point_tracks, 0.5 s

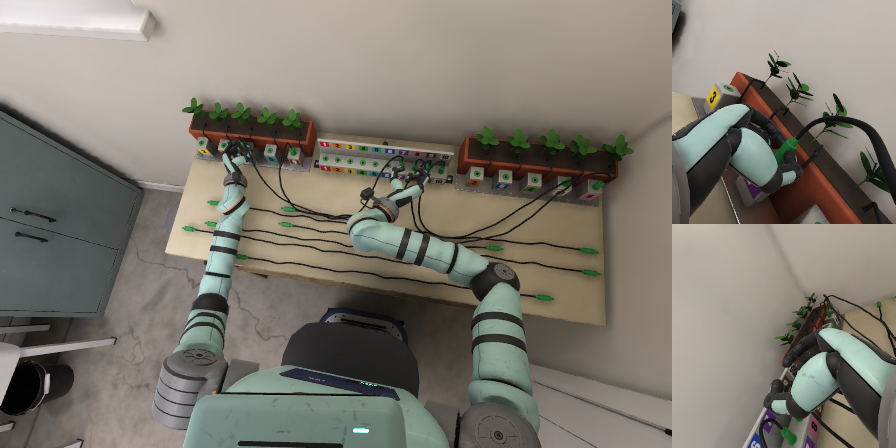R 178 -140 813, 9 -89 46, 99 5 -11, 11, tips 14 23 91, 14 56 92, 6 36 62. L -269 -241 998, 54 -79 30, 84 47 -27, 3, tips 16 -28 90, 15 -48 92, 6 -38 52. Base. Camera 940, -10 -27 -96
0: (408.8, 208.1, 0.758)
1: (402.1, 165.0, 0.814)
2: (415.0, 165.4, 0.811)
3: (0.014, 0.023, 0.091)
4: (0.014, 0.056, 0.092)
5: (0.006, 0.036, 0.062)
10: (218.5, 171.8, 0.962)
11: (247.5, 143.6, 0.995)
12: (241.7, 140.4, 1.001)
13: (0.016, -0.028, 0.090)
14: (0.015, -0.048, 0.092)
15: (0.006, -0.038, 0.052)
base: (0.000, 0.000, 0.000)

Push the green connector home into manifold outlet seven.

0: (408.7, 207.8, 0.758)
1: (401.9, 164.8, 0.815)
2: (414.9, 165.2, 0.811)
10: (218.3, 171.5, 0.961)
11: (247.1, 143.2, 0.994)
12: (241.6, 140.2, 1.000)
13: (0.016, -0.027, 0.090)
14: (0.015, -0.049, 0.092)
